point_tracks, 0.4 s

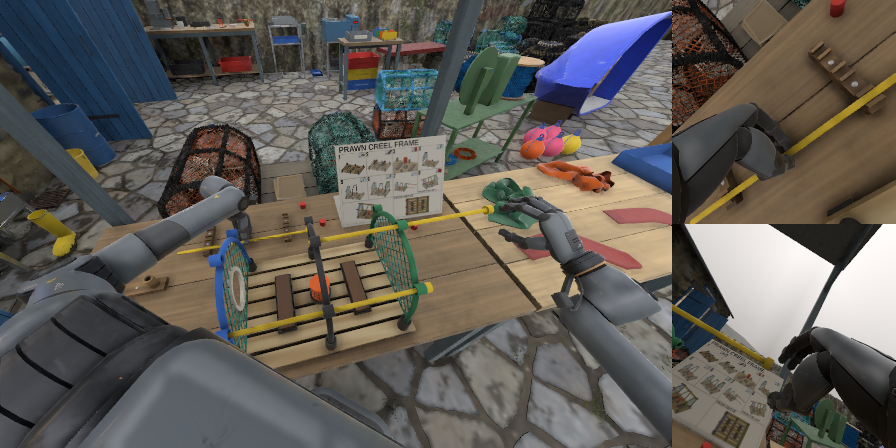R 411 -8 538, -38 -26 89, -13 -94 -33, 47, tips 17 15 123, 26 78 124, 6 79 125, -15 78 121. L -318 55 800, 11 94 31, 19 28 -94, 5, tips 17 -34 123, 24 -55 124, 6 -56 124, -13 -55 121. Base. Camera 658, 0 -67 -74
0: (571.8, 234.6, 0.432)
1: (504.3, 232.3, 0.549)
2: (507.6, 206.1, 0.527)
3: (0.017, 0.015, 0.123)
4: (0.026, 0.078, 0.124)
5: (0.006, 0.079, 0.125)
6: (-0.015, 0.078, 0.121)
10: (237.6, 206.0, 0.763)
11: (245.3, 239.7, 0.788)
12: (246.6, 237.3, 0.811)
13: (0.017, -0.034, 0.123)
14: (0.024, -0.055, 0.124)
15: (0.006, -0.056, 0.124)
16: (-0.013, -0.055, 0.121)
base: (0.000, 0.000, 0.000)

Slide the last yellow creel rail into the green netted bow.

0: (554.9, 232.1, 0.458)
1: (490.9, 231.5, 0.571)
2: (493.8, 206.3, 0.550)
3: (0.017, 0.014, 0.124)
4: (0.027, 0.079, 0.125)
10: (231.6, 193.3, 0.718)
11: (240.2, 229.3, 0.746)
12: (241.4, 227.5, 0.765)
13: (0.019, -0.054, 0.116)
14: (0.023, -0.045, 0.120)
15: (0.006, -0.049, 0.122)
16: (-0.013, -0.053, 0.119)
